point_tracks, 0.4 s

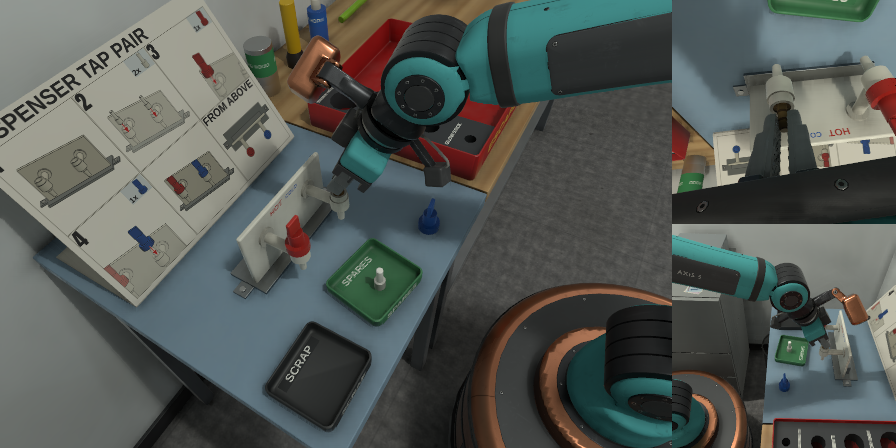R 5 -60 630, -40 41 82, -37 75 -55, 9. Camera 577, -8 -62 -78
0: (379.8, 130.7, 0.532)
1: (342.0, 173.1, 0.638)
2: (334.5, 187.3, 0.622)

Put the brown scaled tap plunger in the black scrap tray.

0: (378.3, 115.1, 0.483)
1: (335.0, 168.0, 0.584)
2: (330.1, 178.9, 0.573)
